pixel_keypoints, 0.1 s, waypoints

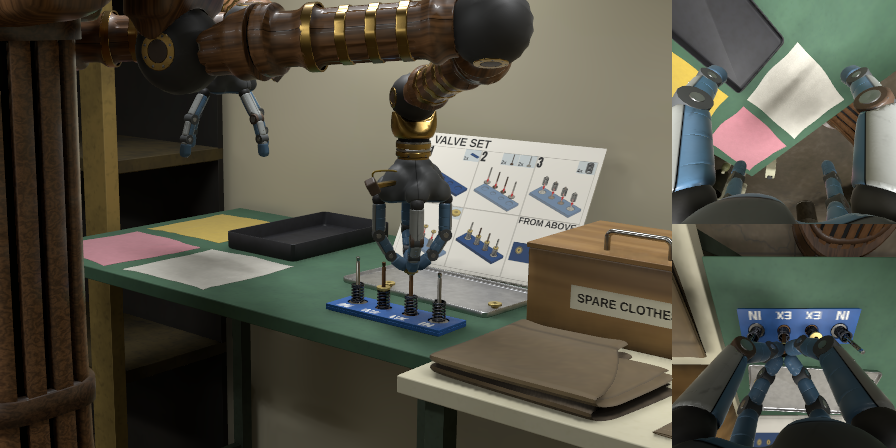R 130 64 1861, 0 98 19, -6 -19 98, 7, tips 0 -13 177, 15 0 176, 0 14 176, -14 0 176. L -229 -166 2248, 0 98 20, 75 13 -65, 195, tips 0 110 179, 110 0 179, 0 -110 179, -110 0 179. Base. Camera 1377, 0 -98 -20

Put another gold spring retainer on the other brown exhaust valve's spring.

R575463501575567503573563500t500501499i497500498m500499499r503500498 L389294500426386500356374500 B499500499
